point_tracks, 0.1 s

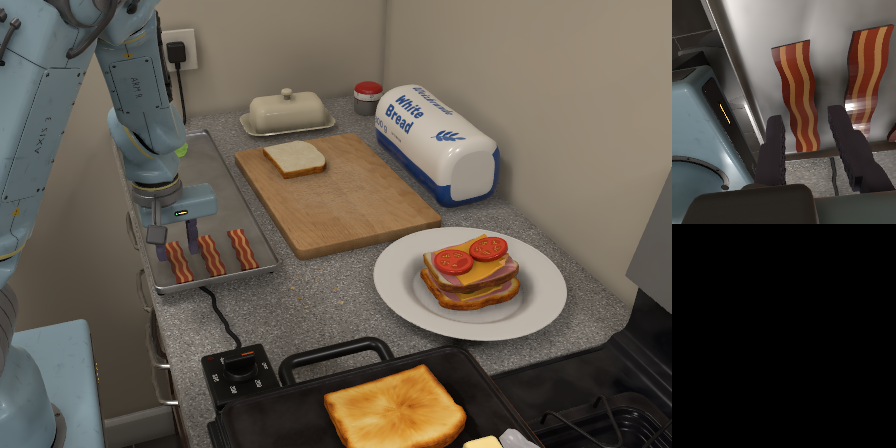R -244 38 1044, -1 85 53, 92 -20 34, 34. Base. Camera 626, 1 -85 -52
0: (153.9, 175.7, 0.980)
1: (145.4, 253.8, 1.035)
2: (183.1, 245.6, 1.053)
base: (0.000, 0.000, 0.000)

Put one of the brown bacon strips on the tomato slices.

0: (154.2, 184.3, 0.984)
1: (145.7, 261.7, 1.039)
2: (183.1, 253.2, 1.058)
